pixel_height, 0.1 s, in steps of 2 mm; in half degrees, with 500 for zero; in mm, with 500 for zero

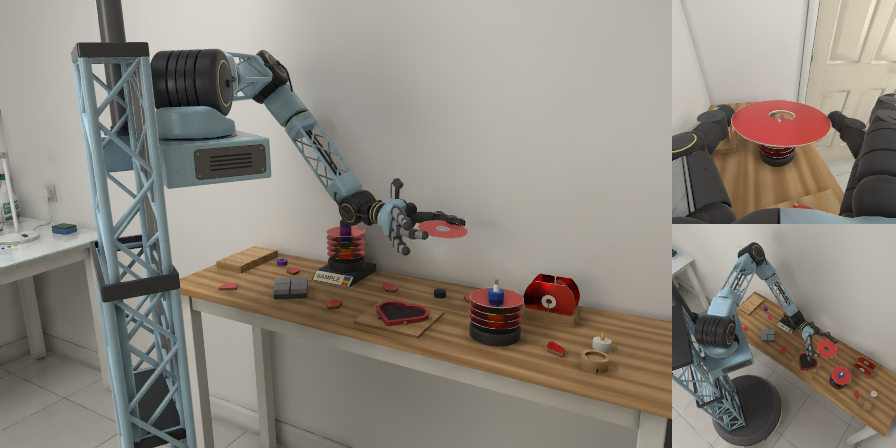R 237 369 1333, 67 4 -74, -74 1 -67, 116, tips 0 -74 176, 30 113 166, 0 66 178, -30 115 164. Camera 1403, -1 25 97, 100 3 0

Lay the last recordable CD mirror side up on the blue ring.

R457235512494510495485t500502500i500506495m500497500r500500500
